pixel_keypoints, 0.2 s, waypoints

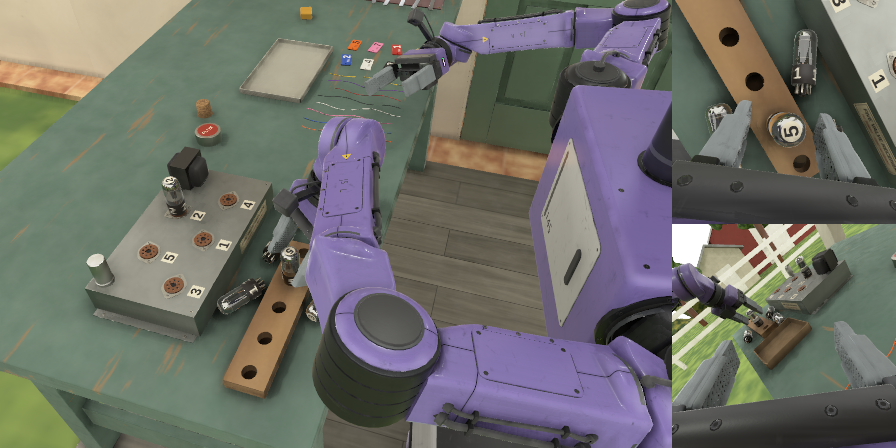R 103 -264 1050, -71 56 -44, -62 -20 76, 94. L -69 57 822, -43 75 50, -55 -66 51, 62. Camera 697, 0 -69 -72

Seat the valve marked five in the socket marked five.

L499465521442526503467583499
